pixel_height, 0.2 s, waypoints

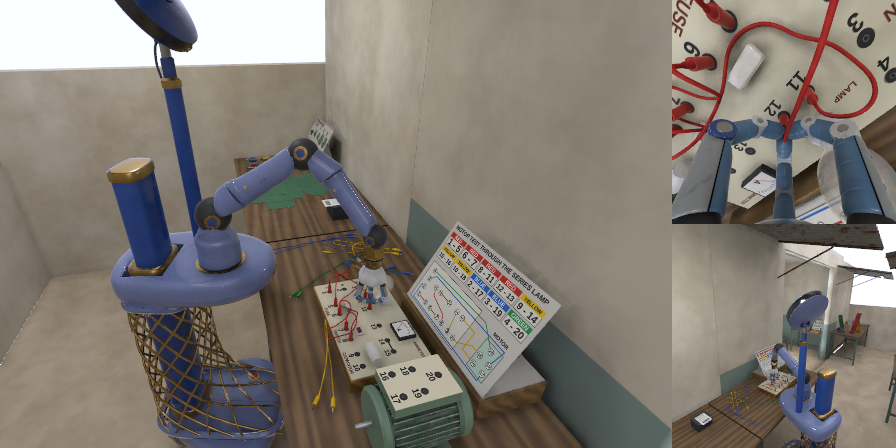R 119 830 981, -1 100 0, 89 0 45, 2, tips 0 -9 133, 8 5 133, -7 4 133. Base. Camera 909, 0 48 88, 100 -1 0

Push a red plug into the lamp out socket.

R369303068500500500501t500515489i481488483m517490484 B500500500
